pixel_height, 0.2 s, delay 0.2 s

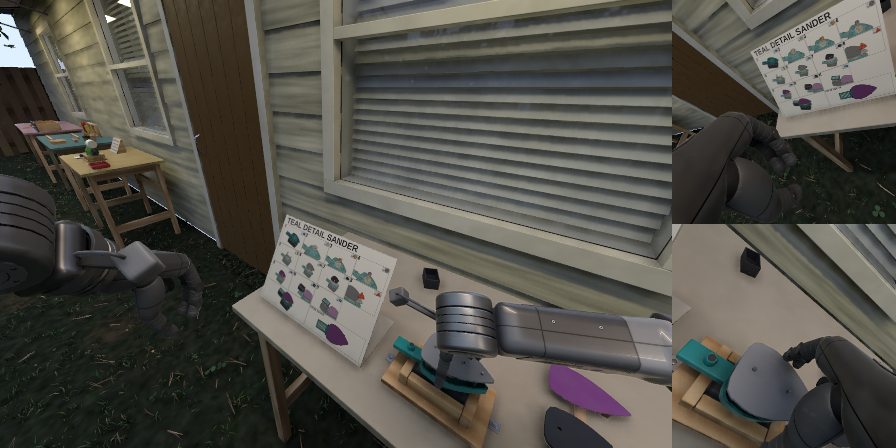R 224 464 326, 1 100 0, 65 -1 76, 96, tips 15 -12 123, 24 106 124, 6 106 125, -10 41 66, -21 39 59. L -224 291 266, 0 100 0, -17 0 -99, 19, tips 15 -30 124, 24 -63 125, 7 -64 125, -10 -41 66, -21 -39 60. Base. Camera 614, 0 46 89, 100 0 0

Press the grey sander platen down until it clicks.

R448375149500500501500t500500500i500499500m500501500r500500500l500500500 L177317323500500500501t500500500i500499501m500500500r500500500l501500500 B500500500
